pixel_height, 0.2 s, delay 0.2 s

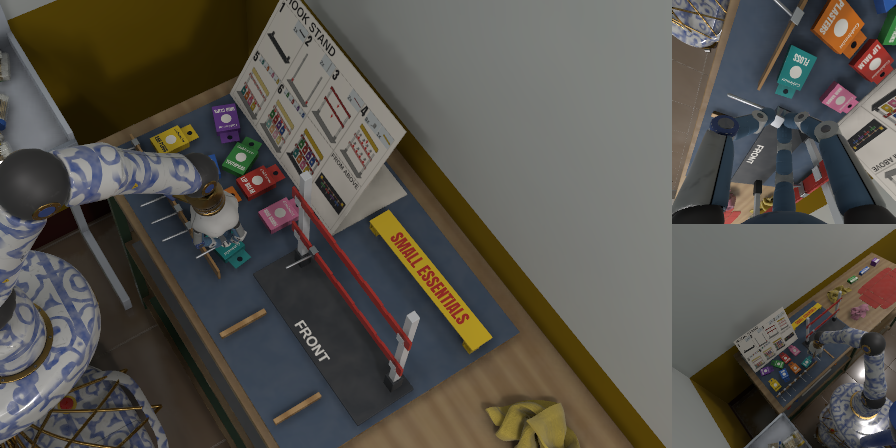R -131 1530 817, 13 99 9, 81 -16 56, 7, tips 0 -20 147, 6 4 147, -6 4 147. Base. Camera 1674, 4 87 48, 100 -5 0

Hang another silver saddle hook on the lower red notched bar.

R276251194510498486493t500505498i494496496m505496496 B500500500
